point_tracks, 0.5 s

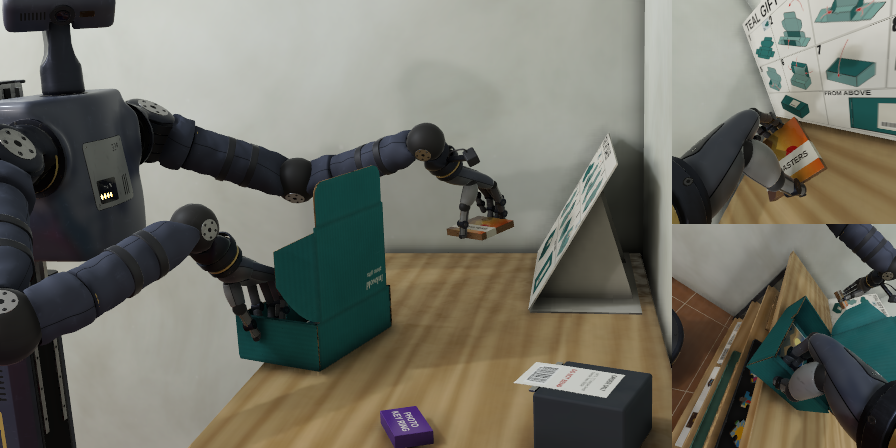R -122 169 1433, 27 95 14, 45 -25 86, 4, tips 16 36 124, 22 55 126, 4 55 125, -13 53 122, -28 53 109. L 295 1 1798, 16 95 28, -80 29 -52, 90, tips 15 8 123, 21 -96 125, 4 -96 126, -13 -95 121, -28 -92 108. Base. Camera 510, -6 -98 -21
0: (237.8, 257.4, 1.417)
1: (254.9, 331.3, 1.423)
2: (262.7, 326.1, 1.444)
3: (0.016, 0.036, 0.124)
4: (0.022, 0.055, 0.126)
5: (0.004, 0.055, 0.125)
6: (-0.013, 0.053, 0.122)
7: (-0.028, 0.053, 0.109)
10: (475.0, 165.6, 1.765)
11: (462.2, 231.4, 1.770)
12: (501.5, 215.5, 1.827)
13: (0.015, 0.008, 0.123)
14: (0.021, -0.096, 0.125)
15: (0.004, -0.096, 0.126)
16: (-0.013, -0.095, 0.121)
17: (-0.028, -0.092, 0.108)
base: (0.000, 0.000, 0.000)

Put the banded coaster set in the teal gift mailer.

0: (259.0, 257.8, 1.398)
1: (277.9, 331.8, 1.408)
2: (283.5, 327.3, 1.425)
3: (0.018, 0.063, 0.112)
4: (0.020, 0.039, 0.119)
5: (0.004, 0.049, 0.122)
6: (-0.012, 0.050, 0.120)
7: (-0.027, 0.052, 0.109)
10: (475.0, 165.5, 1.765)
11: (464.9, 230.2, 1.774)
12: (499.0, 216.4, 1.823)
13: (0.016, -0.025, 0.125)
14: (0.020, -0.078, 0.126)
15: (0.004, -0.085, 0.125)
16: (-0.013, -0.090, 0.122)
17: (-0.028, -0.093, 0.109)
